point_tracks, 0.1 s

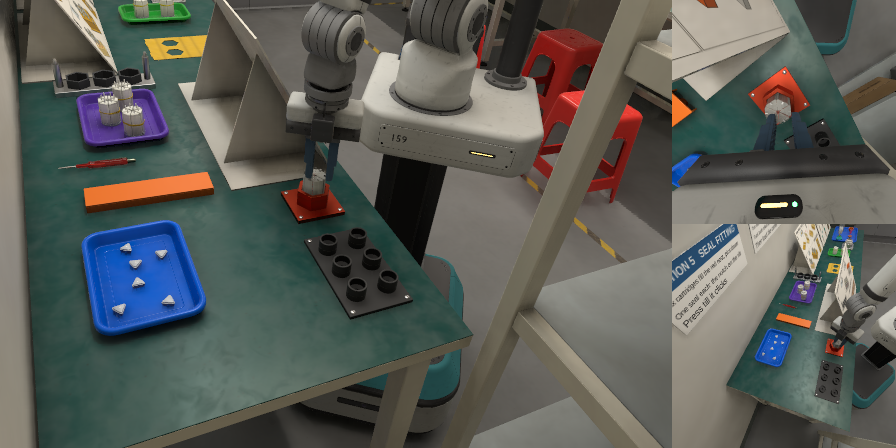R -26 -86 906, -10 78 62, 99 14 -1, 21. Camera 579, 10 -78 -62
0: (325.7, 101.2, 0.831)
1: (305.9, 167.7, 0.906)
2: (331.5, 171.2, 0.906)

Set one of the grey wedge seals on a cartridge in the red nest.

0: (322.5, 89.8, 0.813)
1: (300.0, 158.4, 0.887)
2: (331.2, 162.7, 0.887)
